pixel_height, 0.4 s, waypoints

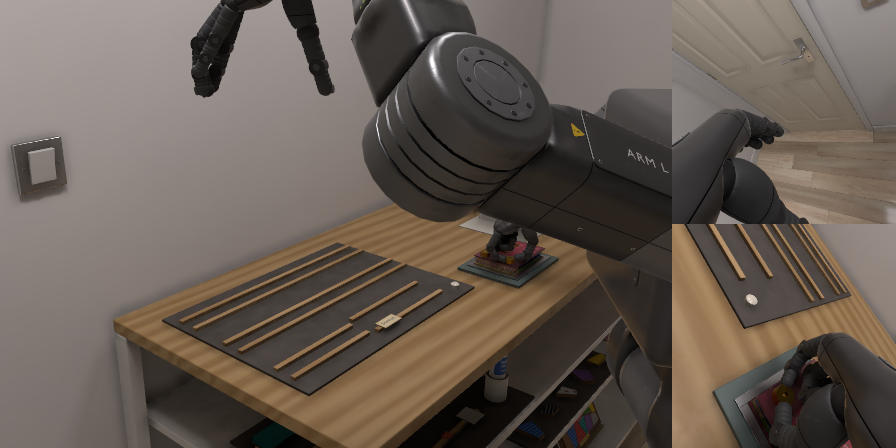R 380 609 1401, 0 100 0, -99 0 16, 5, tips 15 33 107, 21 62 109, 7 44 70, -10 41 62, -22 41 56. L -69 114 715, 0 100 0, 100 0 -9, 96, tips 15 12 123, 21 -106 124, 4 -106 125, -13 -107 122, -28 -104 102. Base. Camera 646, 0 35 94, 100 0 0

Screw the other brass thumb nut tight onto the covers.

R509262036500500500504t504496499i497503499m500500500r500500499l500500500 L266082531 B500500500
